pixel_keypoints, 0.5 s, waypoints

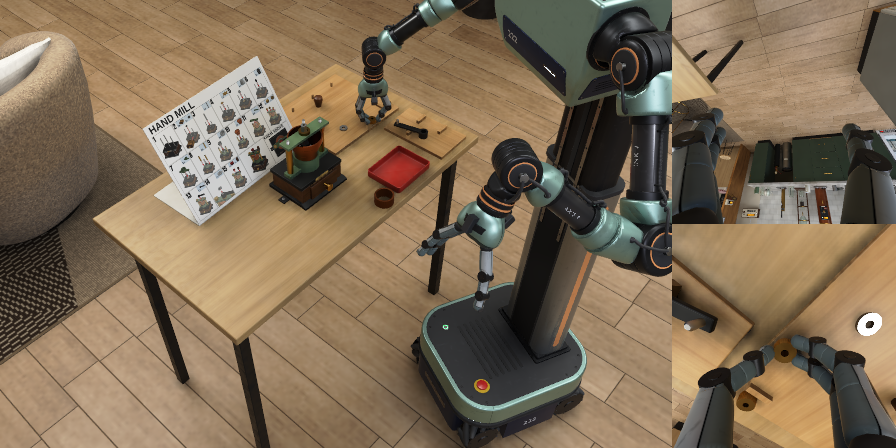R 113 -331 2167, 2 68 73, -100 7 -3, 17, tips 0 -19 145, 12 16 147, -12 15 147. L 208 91 1243, -36 79 49, 53 61 -59, 126, tips 0 75 145, 12 -74 147, -12 -74 147. Base. Camera 1382, -2 -69 -73

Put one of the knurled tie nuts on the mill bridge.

R536284493539332493531332493t500509497i500491497m500494498 L646494500641615500590536500 B500500500
